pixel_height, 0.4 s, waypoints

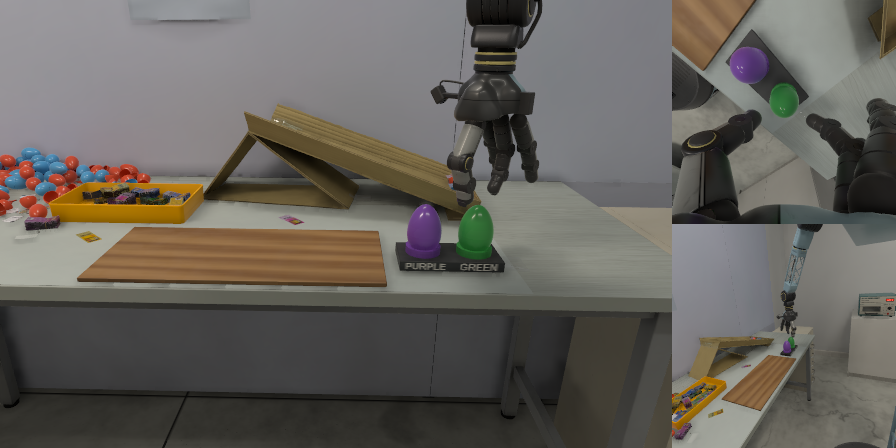R 235 219 755, 1 100 1, 73 -1 69, 61, tips 0 -43 176, 30 111 167, 0 41 178, -30 112 167. Camera 355, 0 35 94, 100 -1 0

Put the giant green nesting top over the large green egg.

R484153189500499501509t500496500i500513490m500504500r500512491
